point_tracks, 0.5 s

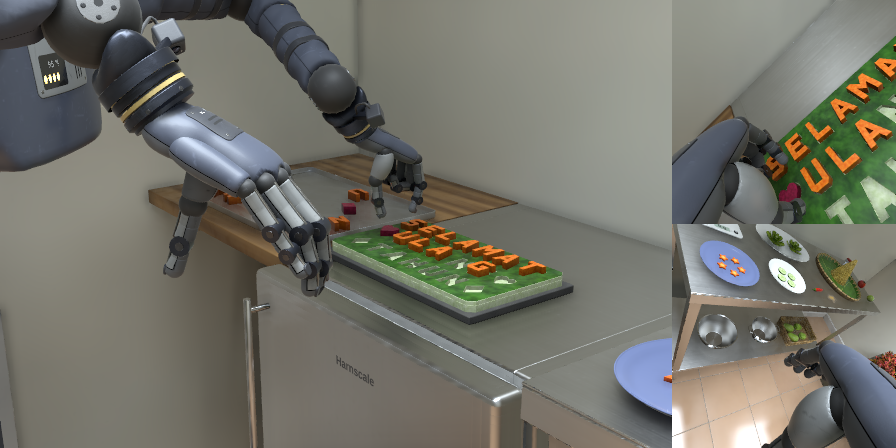R -72 35 758, 2 95 30, 98 5 -20, 96, tips 15 -12 123, 21 106 124, 4 106 125, -13 107 122, -28 104 102. L 98 -27 1518, 2 96 29, -90 14 -42, 26, tips 15 -18 125, 15 -75 126, 6 -44 74, -10 -41 64, -21 -39 60. Base. Camera 510, -2 -95 -30
0: (236.9, 117.1, 0.722)
1: (174.9, 262.5, 0.770)
2: (315.3, 270.8, 0.747)
3: (0.015, -0.012, 0.123)
4: (0.021, 0.106, 0.124)
5: (0.004, 0.106, 0.125)
6: (-0.013, 0.107, 0.122)
7: (-0.028, 0.104, 0.102)
10: (396.8, 131.5, 1.483)
11: (384.0, 207.9, 1.508)
12: (409.1, 203.9, 1.527)
13: (0.015, -0.018, 0.125)
14: (0.015, -0.075, 0.126)
15: (0.006, -0.044, 0.074)
16: (-0.010, -0.041, 0.064)
17: (-0.021, -0.039, 0.060)
base: (0.000, 0.000, 0.000)

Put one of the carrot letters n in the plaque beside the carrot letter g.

0: (236.8, 116.8, 0.723)
1: (174.9, 262.3, 0.770)
2: (315.2, 270.5, 0.747)
10: (350.5, 127.8, 1.586)
11: (338.4, 199.0, 1.614)
12: (363.5, 196.0, 1.630)
16: (-0.010, -0.041, 0.065)
17: (-0.022, -0.039, 0.059)
